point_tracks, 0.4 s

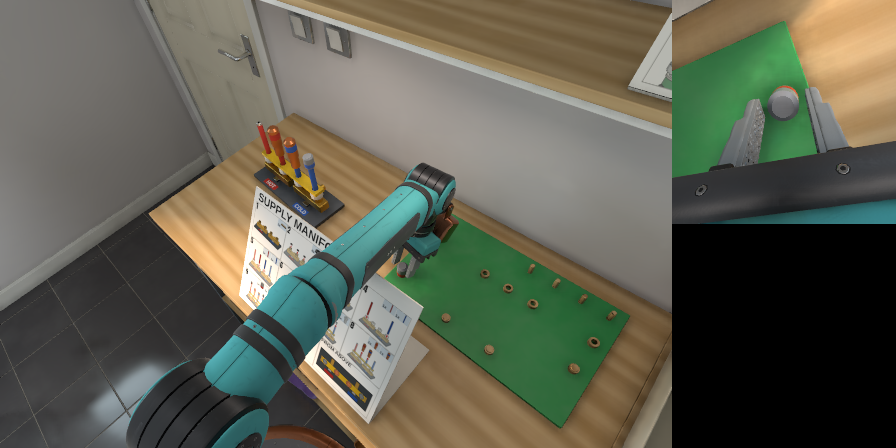R 157 96 915, -10 73 67, -58 -59 56, 38. Base. Camera 833, -13 -61 -78
0: (414.9, 226.9, 0.834)
1: (411.1, 272.7, 0.899)
2: (394.2, 256.5, 0.931)
base: (0.000, 0.000, 0.000)

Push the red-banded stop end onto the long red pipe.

0: (415.0, 227.1, 0.834)
1: (410.2, 271.9, 0.901)
2: (395.3, 257.6, 0.929)
